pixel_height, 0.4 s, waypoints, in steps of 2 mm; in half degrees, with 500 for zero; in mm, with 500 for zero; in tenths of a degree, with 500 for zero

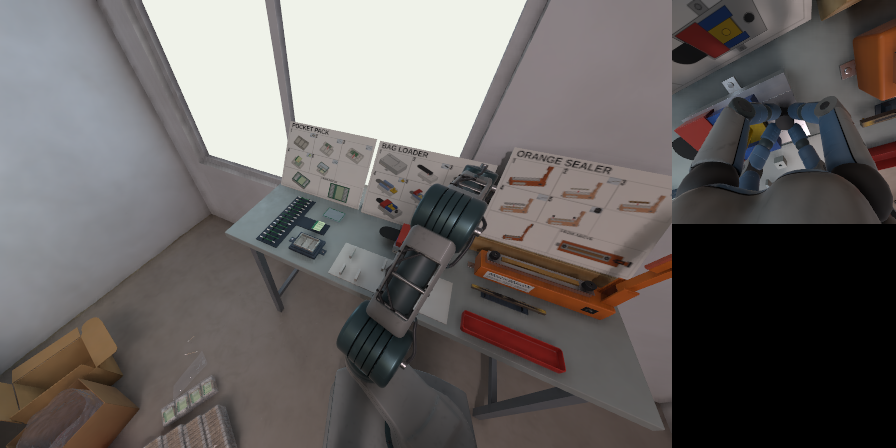R 371 606 492, 0 100 0, -10 0 -100, 21, tips 0 -19 157, 21 0 157, 0 21 158, -20 0 157. Base. Camera 1520, 0 71 70, 100 0 0

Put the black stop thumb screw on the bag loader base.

R443243461500464500510t500495501i505500500m500505500r495500500 B500500500
